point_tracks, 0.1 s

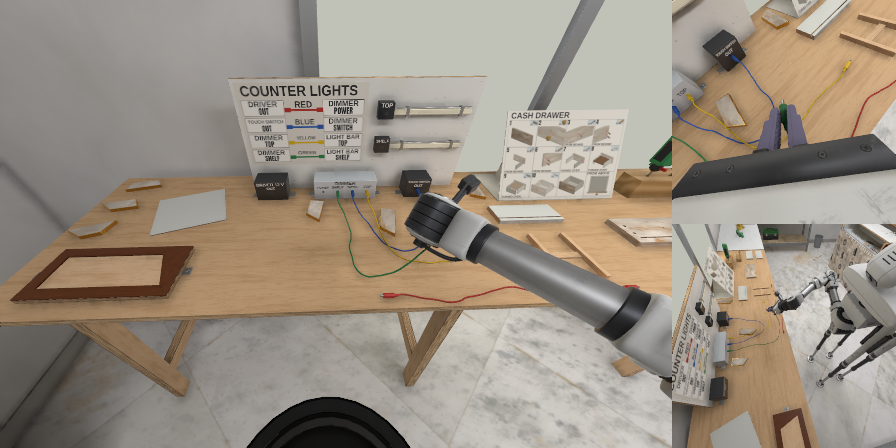R 247 6 556, 46 6 88, 81 39 -45, 10. Base. Head -4 41. Camera 510, 0 -76 -66
0: (437.9, 222.4, 0.450)
1: (435.9, 222.9, 0.563)
2: (449.1, 228.1, 0.549)
base: (0.000, 0.000, 0.000)
head: (-0.070, 0.715)

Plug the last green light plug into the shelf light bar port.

0: (429.3, 212.5, 0.458)
1: (425.0, 213.6, 0.573)
2: (433.8, 216.2, 0.566)
